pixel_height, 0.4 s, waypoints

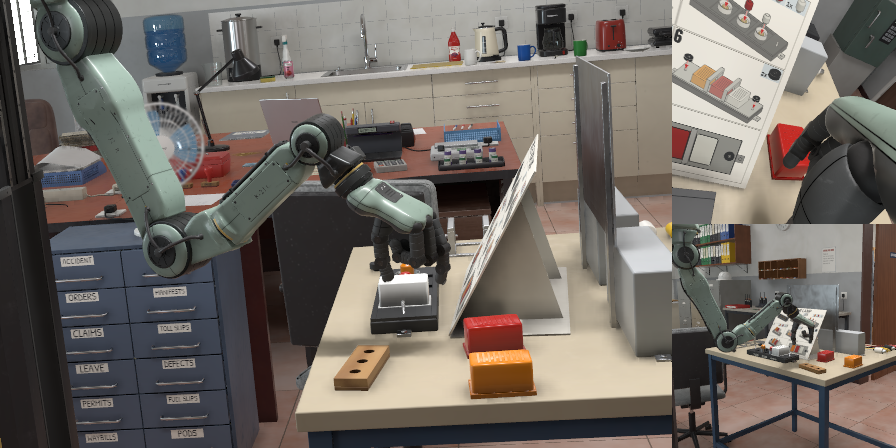R 85 441 1727, 7 99 13, 88 0 -48, 48, tips 20 10 149, 20 101 150, 8 53 89, -13 48 79. Base. Camera 557, -2 20 98, 100 9 0

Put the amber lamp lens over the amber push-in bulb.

R428277125513549489503t500499500i500503500m500500501r500499501 B500500500
